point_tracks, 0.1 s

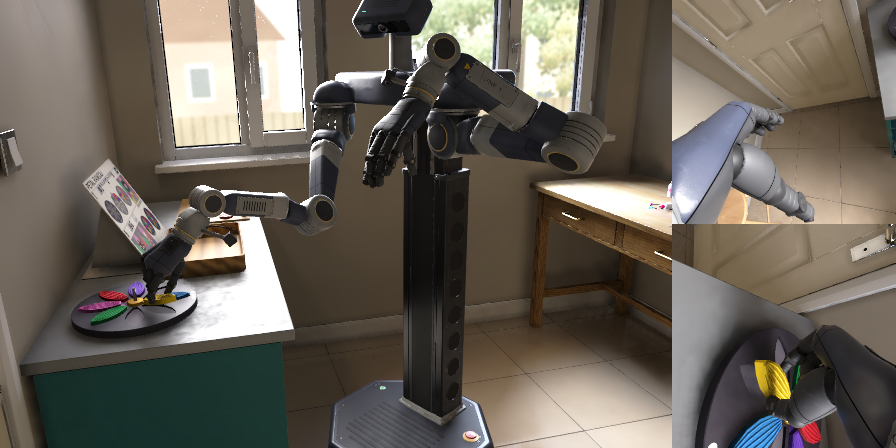R -397 160 1242, -32 85 42, -44 26 -86, 20, tips 15 21 124, 15 69 125, 6 44 63, -10 42 56, -22 41 51. L 103 -93 1021, 4 96 28, 74 -21 63, 96, tips 15 12 123, 21 -106 124, 4 -106 125, -13 -107 122, -28 -104 102. Base. Camera 547, -4 -96 -28
0: (169.1, 250.0, 1.191)
1: (165.2, 290.8, 1.259)
2: (152.4, 297.4, 1.224)
3: (0.015, 0.021, 0.124)
4: (0.015, 0.069, 0.125)
5: (0.006, 0.044, 0.063)
6: (-0.010, 0.042, 0.056)
7: (-0.022, 0.041, 0.051)
10: (390.1, 107.3, 0.987)
11: (411.0, 168.3, 1.058)
12: (368.5, 178.2, 0.984)
13: (0.015, 0.012, 0.123)
14: (0.021, -0.106, 0.124)
15: (0.004, -0.106, 0.125)
16: (-0.013, -0.107, 0.122)
17: (-0.028, -0.104, 0.102)
base: (0.000, 0.000, 0.000)

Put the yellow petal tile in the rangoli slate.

0: (169.0, 249.8, 1.192)
1: (162.7, 291.9, 1.253)
2: (154.8, 295.9, 1.231)
3: (0.017, 0.037, 0.121)
4: (0.017, 0.053, 0.121)
7: (-0.021, 0.041, 0.052)
10: (390.2, 107.3, 0.987)
11: (411.0, 168.4, 1.058)
12: (368.6, 178.3, 0.984)
